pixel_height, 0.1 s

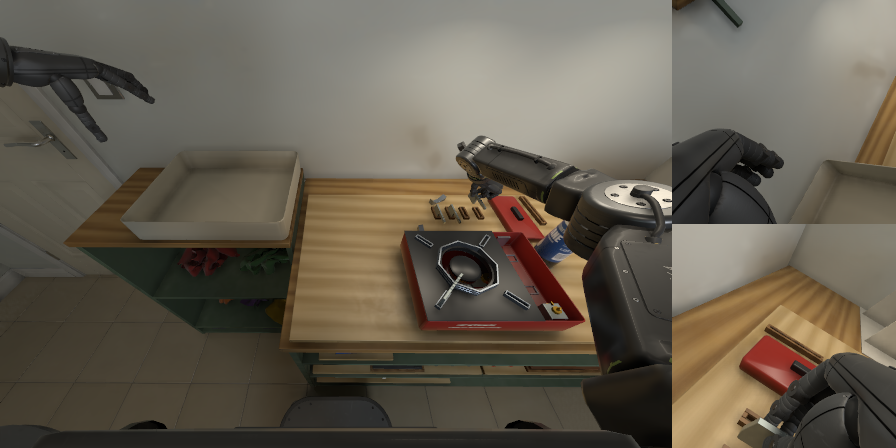R 436 456 535, 1 97 24, 100 -1 0, 0, tips 12 32 104, 20 45 105, 5 45 105, -8 34 48, -18 34 43. L -358 160 390, 16 95 26, -50 31 -81, 81, tips 13 11 103, 17 -89 104, 3 -90 105, -11 -90 102, -23 -87 86. Base. Head 0 48. Camera 567, 0 74 67, 100 0 0

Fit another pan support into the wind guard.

R483180162500500500499t502511496i498494498m500494498r500501499l500501500 L123115407t500500501i500501500m500500500r500500501l500500499 B500500500
